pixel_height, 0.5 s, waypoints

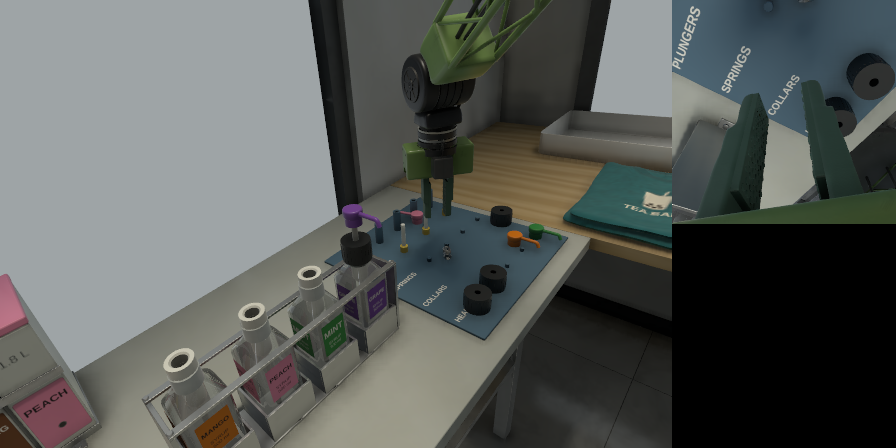R 142 369 646, -1 100 0, 100 1 2, 25. Base. Camera 500, -6 49 87, 99 13 0

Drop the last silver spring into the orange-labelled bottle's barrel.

R447242043500514499500 B500500500
